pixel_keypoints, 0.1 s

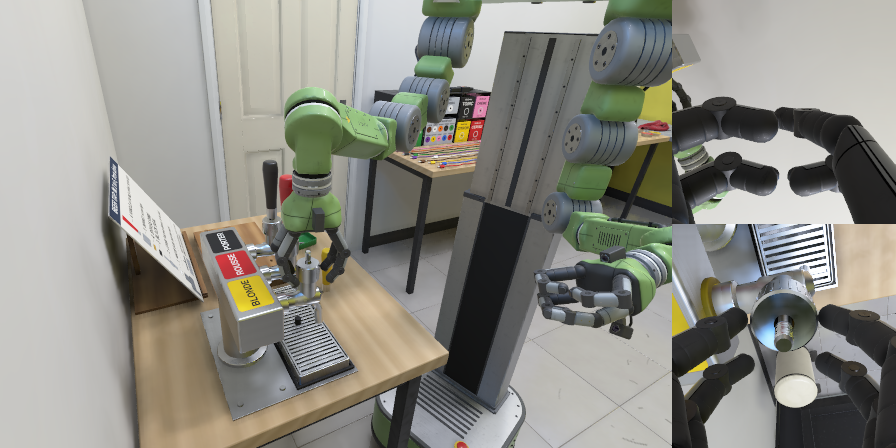R -44 81 648, -4 89 45, 95 -9 28, 45, tips 18 -31 147, 18 30 146, -18 30 146, -18 -30 146. L 284 115 496, -91 28 -29, 33 10 -94, 0, tips 0 0 147, 18 -11 108, -18 -11 108, -18 11 108. Base. Camera 605, 4 -89 -45

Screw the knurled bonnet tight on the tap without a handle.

R480472508465577491490558523t500500500i500500500m500499500r500500500 L777585500721633500707626500t500500500i500499501m500499500r500500501 B500500500
